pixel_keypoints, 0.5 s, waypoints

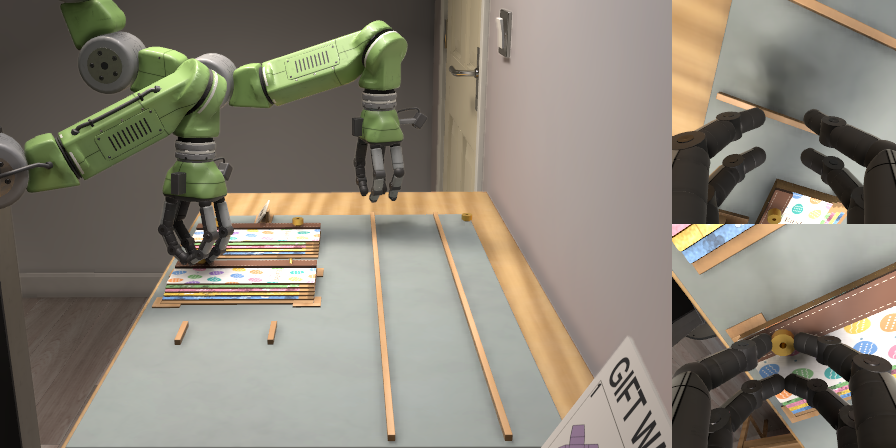R -217 49 1324, -4 98 21, 90 12 -41, 14, tips 18 -15 146, 18 15 146, -18 7 143, -18 -7 143. L 77 -61 1549, 1 95 30, 33 28 -90, 30, tips 18 23 147, 18 -23 147, -18 -23 147, -18 23 146. Base. Camera 1289, -1 -95 -30

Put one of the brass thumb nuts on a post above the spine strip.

R359430500353542500363546502t500506498i500491497m500498499r500502499 L542351500547454498535442501t500500500i500500500m500500500r500500500 B500500500
